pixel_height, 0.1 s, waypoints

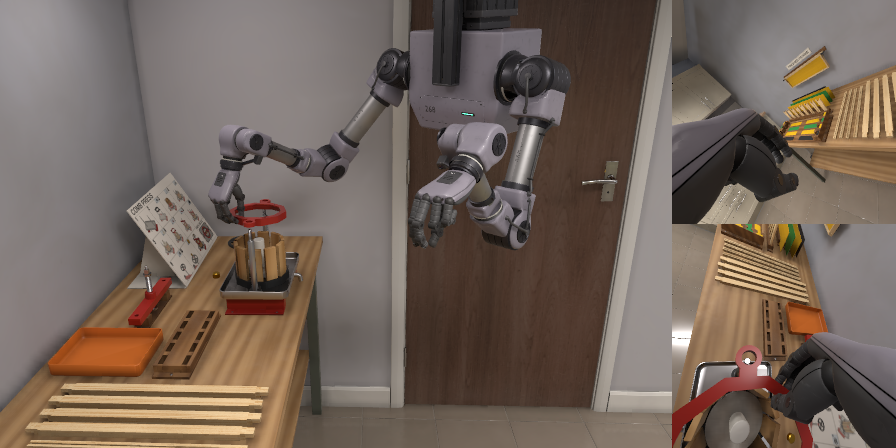R -298 546 1498, 21 94 25, -60 33 -73, 11, tips 15 31 124, 21 57 125, 5 58 125, -12 43 56, -28 40 51. L 156 405 962, -18 95 -24, 72 29 63, 22, tips 15 -28 124, 22 -66 126, 5 -65 125, -11 -40 66, -27 -37 60. Base. Camera 815, -1 36 93, 100 3 0

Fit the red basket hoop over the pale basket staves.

R236216270502500499489t504531486i499485494m500487493r500500500l500499501 L426239410500501501501t500500500i500499500m500500500r500500500l500500500 B500500500
